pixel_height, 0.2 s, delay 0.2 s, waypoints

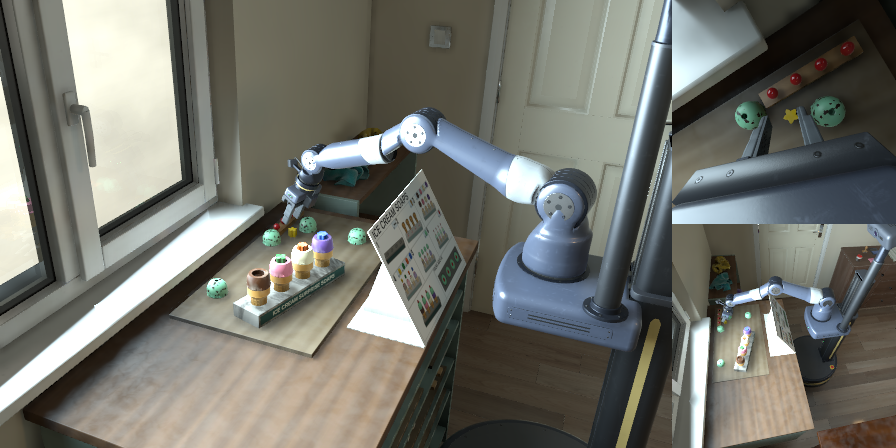R -114 820 1725, -34 91 25, 60 0 80, 39. Base. Camera 900, 1 44 90, 100 -2 0

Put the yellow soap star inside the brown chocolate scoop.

R290217071500500500500 B500499500
